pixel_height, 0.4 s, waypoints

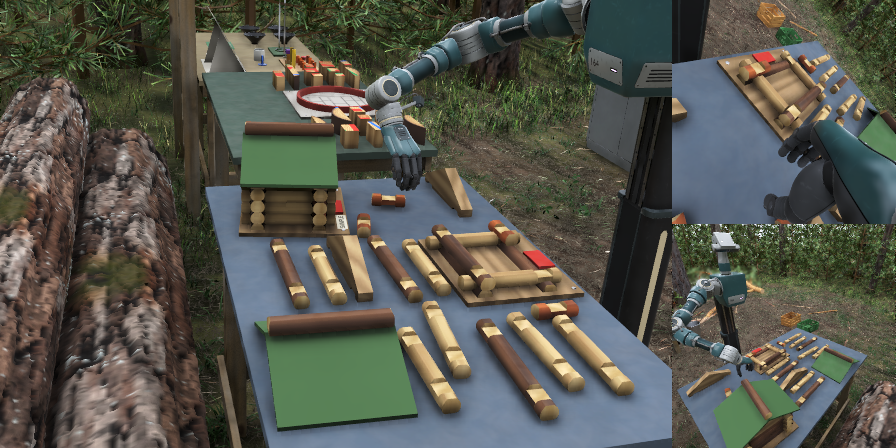R 199 670 1796, -3 100 4, 52 5 -85, 49, tips 15 15 124, 21 79 126, 4 79 126, -13 79 122, -28 82 110. Base. Camera 789, 2 41 91, 100 -4 0

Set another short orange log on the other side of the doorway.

R385175098495550499501t500500500i500500500m500500500r500500500l500500500 B500500500
